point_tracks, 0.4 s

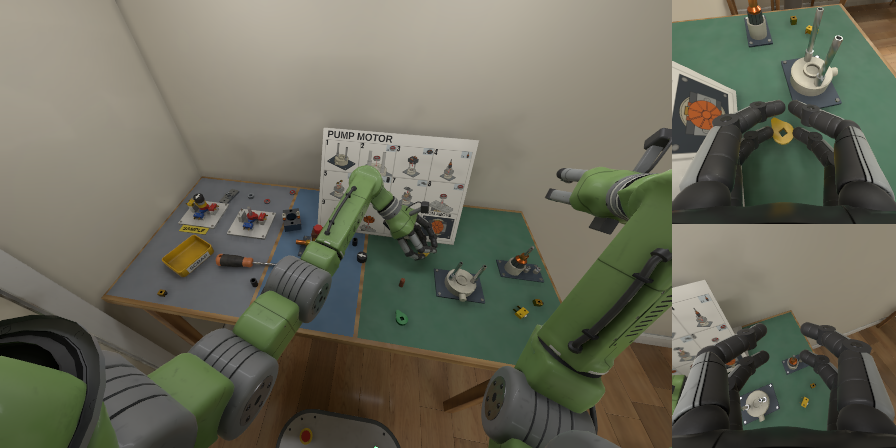R 443 -55 463, 41 -14 90, 86 38 -33, 37, tips 18 -26 147, 18 26 147, -18 27 147, -18 -27 147. L 252 66 705, 70 66 28, -40 68 -61, 2, tips 18 12 144, 18 -7 142, -18 -20 146, -18 19 146. Base. Camera 625, 0 -67 -74
0: (620.6, 195.7, 0.355)
1: (562.7, 187.3, 0.472)
2: (599.8, 198.1, 0.454)
3: (0.018, -0.026, 0.147)
4: (0.018, 0.026, 0.147)
5: (-0.018, 0.027, 0.147)
6: (-0.018, -0.027, 0.147)
10: (399.2, 218.3, 0.672)
11: (426.2, 250.2, 0.698)
12: (427.7, 244.3, 0.712)
13: (0.018, 0.012, 0.144)
14: (0.018, -0.007, 0.142)
15: (-0.018, -0.020, 0.146)
16: (-0.018, 0.019, 0.146)
base: (0.000, 0.000, 0.000)

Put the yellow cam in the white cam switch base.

0: (620.4, 195.7, 0.355)
1: (562.6, 187.4, 0.472)
2: (599.5, 198.0, 0.454)
4: (0.018, 0.027, 0.147)
10: (399.0, 218.0, 0.667)
11: (426.6, 249.2, 0.695)
12: (427.7, 243.2, 0.709)
13: (0.018, 0.011, 0.144)
15: (-0.018, -0.007, 0.142)
16: (-0.018, 0.006, 0.142)
